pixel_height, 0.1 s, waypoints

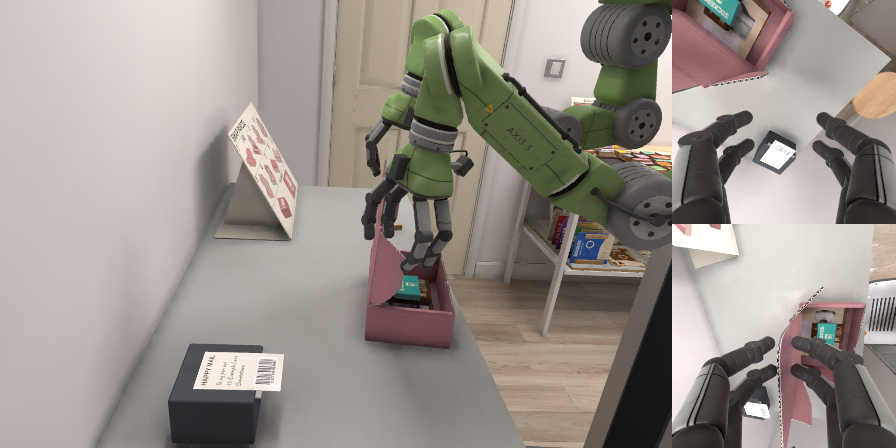R 112 279 913, -26 97 3, 96 26 -9, 17, tips 18 -17 146, 18 16 145, -18 15 146, -18 -16 145. L 106 303 631, -16 99 2, 51 11 -85, 71, tips 19 44 147, 18 -43 146, -18 -43 147, -18 43 147. Base. Camera 543, 2 40 92, 100 -6 0

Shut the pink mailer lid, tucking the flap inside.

R385175264500501500493t500503501i500496501m500496501r500504501 L397245239500500500501t500500500i500500500m500500500r500500500 B500500500
